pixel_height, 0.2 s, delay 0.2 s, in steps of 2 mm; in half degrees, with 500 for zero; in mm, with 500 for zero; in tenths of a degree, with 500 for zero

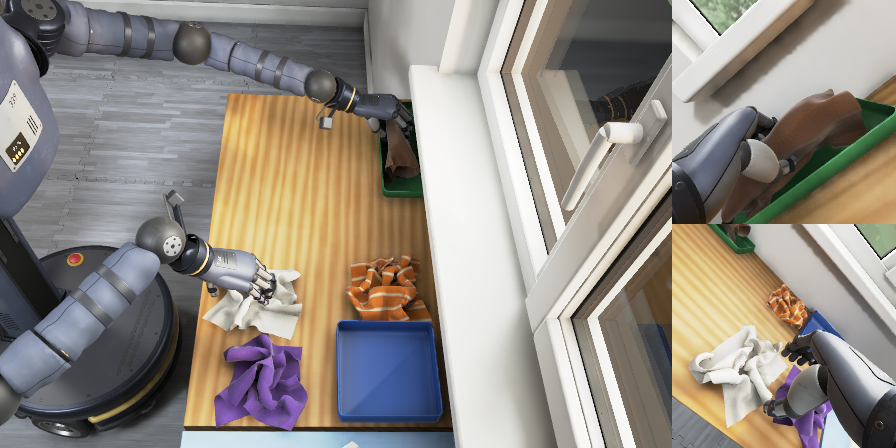R -126 972 564, 0 100 0, 98 0 18, 70, tips 15 4 125, 21 89 126, 4 89 125, -12 90 121, -27 91 108. L 203 1037 1023, 53 84 -8, -83 54 14, 15, tips 17 -32 124, 21 -64 125, 4 -61 124, -13 -61 122, -28 -62 110. Base. Camera 1846, 4 80 59, 100 -5 0

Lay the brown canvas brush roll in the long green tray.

R237287437500500500501t500500500i500500500m500500500r500500500l500500500 L394138403500500502485t500489496i500506499m500500500r500501500l500501500
